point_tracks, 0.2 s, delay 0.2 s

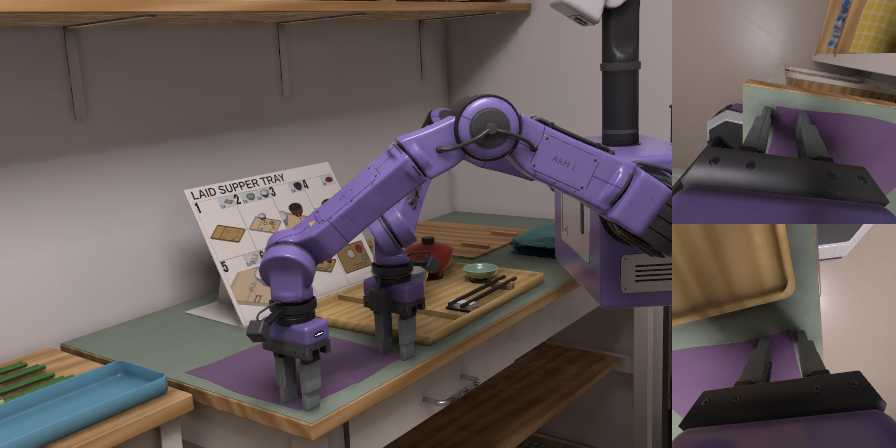R 103 213 1395, 6 98 20, 74 9 -67, 37. L -54 258 1224, 6 98 20, -74 -9 66, 36. Base. Camera 1304, -7 -98 -20
0: (392.0, 280.1, 1.371)
1: (382.3, 344.8, 1.414)
2: (408.8, 351.3, 1.376)
10: (293.1, 319.1, 1.200)
11: (285.6, 391.7, 1.243)
12: (312.6, 400.3, 1.205)
base: (0.000, 0.000, 0.000)

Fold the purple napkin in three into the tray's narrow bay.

0: (388.4, 281.3, 1.377)
1: (382.9, 347.0, 1.414)
2: (401.3, 351.4, 1.387)
10: (289.0, 320.7, 1.205)
11: (286.3, 394.1, 1.242)
12: (305.0, 400.0, 1.216)
